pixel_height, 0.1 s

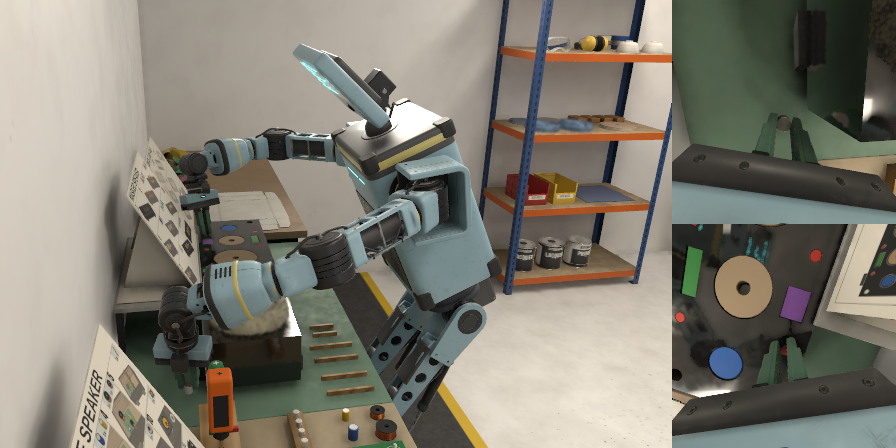R -385 690 1809, 18 96 -20, -73 0 -69, 10. L -292 785 1138, 0 97 24, 100 1 -3, 19. Base. Camera 835, 1 34 94, 100 -3 0

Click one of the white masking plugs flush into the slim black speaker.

R204224161500500500520 L187379056500500500481 B500500500
